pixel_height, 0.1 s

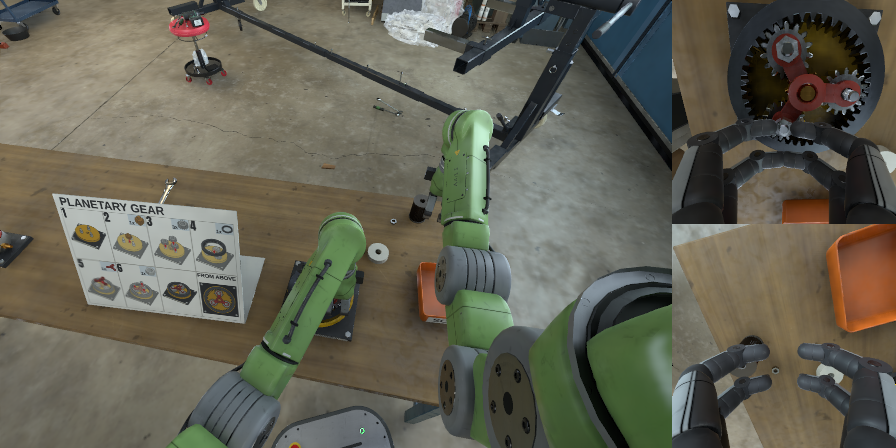R 266 622 518, 0 100 0, -37 0 -93, 27, tips 19 -21 131, 18 21 131, -18 22 131, -18 -21 130. L 8 681 294, 0 100 0, 16 0 99, 12, tips 18 13 130, 18 -15 131, -18 -5 129, -18 5 129. Base. Head -13 53. Camera 753, 0 80 60, 100 0 0

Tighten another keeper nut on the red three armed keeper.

R434209131500500500501t500500500i500500500m500500500r500500500 L339298071500512500488t500484490i500525483m500520485r500480485 B500500500
